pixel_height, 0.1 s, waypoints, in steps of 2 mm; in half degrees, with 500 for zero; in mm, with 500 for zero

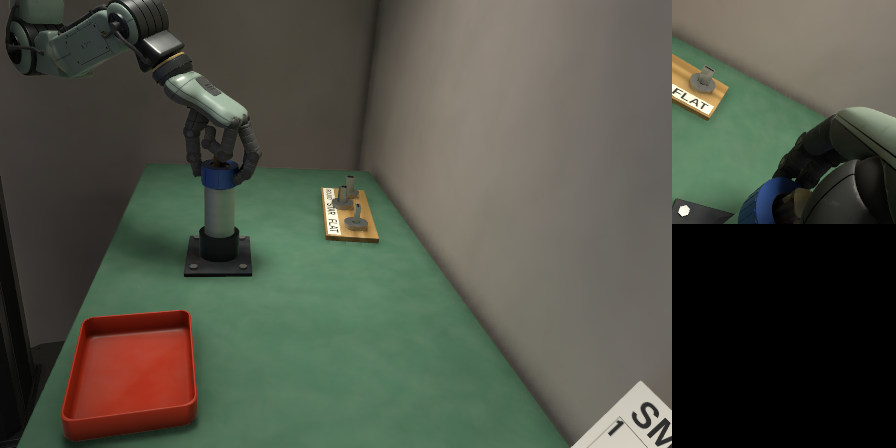R -170 295 840, 0 100 0, 99 0 -13, 54, tips 19 19 149, 31 91 150, 8 92 150, -13 52 68. Camera 1245, 4 41 91, 99 -10 0

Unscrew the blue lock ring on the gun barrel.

R219169475500468500485t502527495i499486498m500488497r500500500
